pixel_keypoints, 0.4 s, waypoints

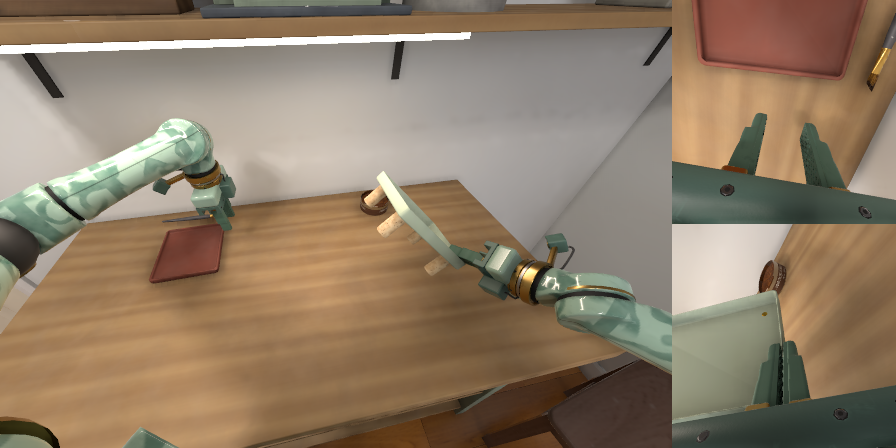R 244 58 511, -46 -23 86, 69 52 51, 2. L -266 -12 619, 4 66 75, -13 -74 66, 34. Base. Head 19 43. Camera 497, 0 -73 -68

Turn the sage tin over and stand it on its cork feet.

R689568537622536530627537524 L356423568377469554373491556 B500500500
